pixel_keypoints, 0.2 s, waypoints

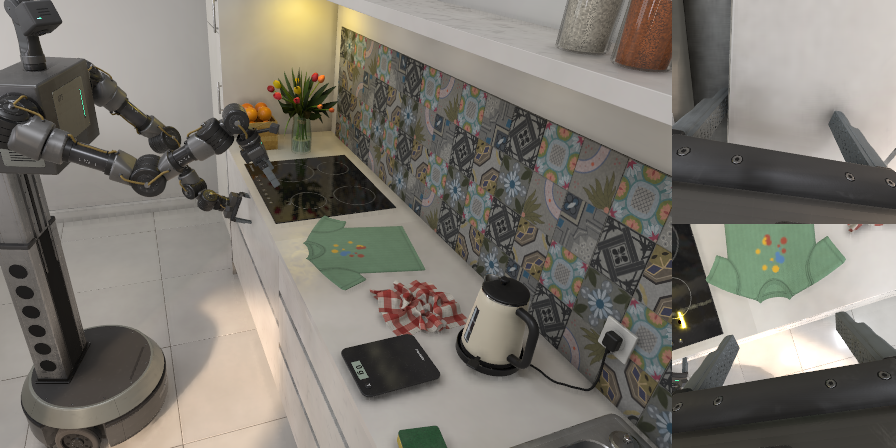R -196 -153 1532, 43 71 56, 26 50 -83, 110. L -371 -62 2231, 86 19 47, -38 85 35, 110. Base. Camera 1323, 6 -87 -50

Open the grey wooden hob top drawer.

R416378500 L391471500412497500422460500 B500500500
